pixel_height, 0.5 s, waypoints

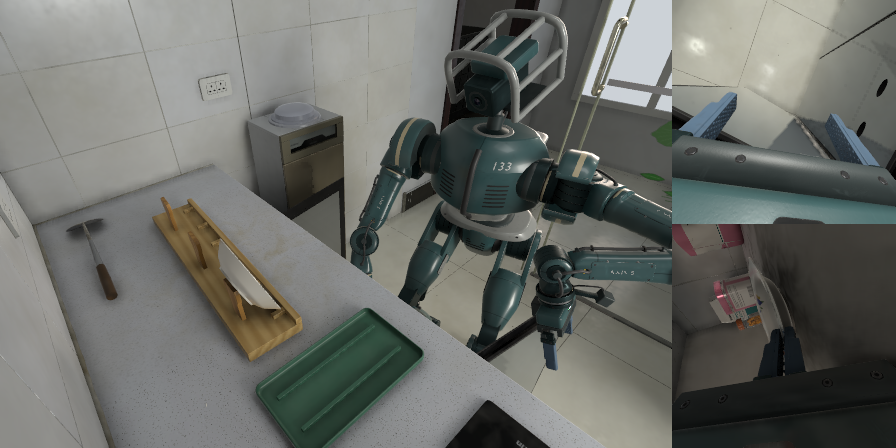R -38 1027 562, -48 33 -81, 17 94 29, 4. L 467 716 523, 25 94 -23, -64 -2 -77, 110. Base. Camera 1057, -2 58 81, 100 3 0

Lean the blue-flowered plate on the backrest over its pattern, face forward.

R333400061499500501496 L559344342500500501500 B500500500
